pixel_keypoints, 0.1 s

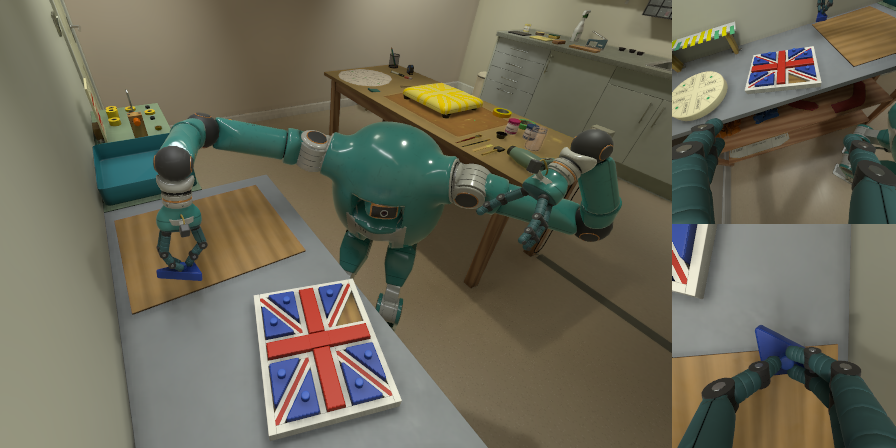R -353 88 801, -10 90 43, -83 16 -53, 5, tips 0 -11 144, 12 10 146, -12 11 146. L 368 0 760, -71 69 17, -24 -46 86, 126, tips 0 75 145, 12 -74 147, -12 -74 147. Base. Camera 709, 5 -78 -63

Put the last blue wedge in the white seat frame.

R365479520367554487358554493t500514493i500489496m500489496 L709441500 B500500500
